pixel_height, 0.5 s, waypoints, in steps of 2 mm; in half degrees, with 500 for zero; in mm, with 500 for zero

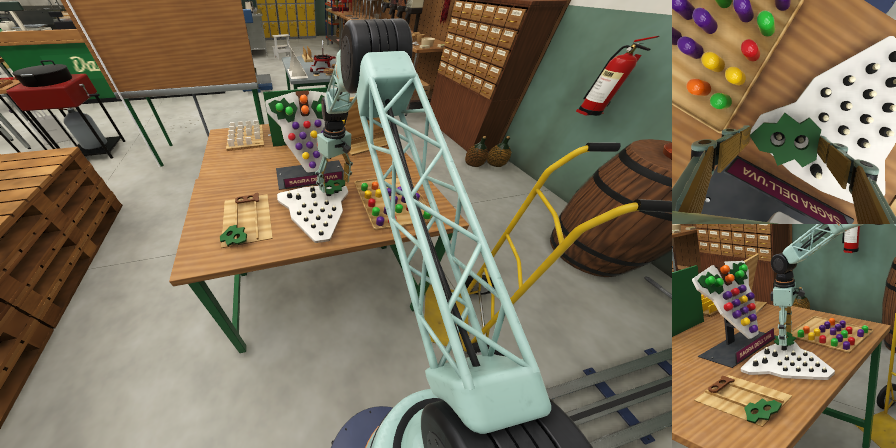R -6 699 985, 0 100 0, -81 0 -58, 125. Camera 1591, 0 70 71, 100 0 0

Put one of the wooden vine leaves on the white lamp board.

R333186435500500501491
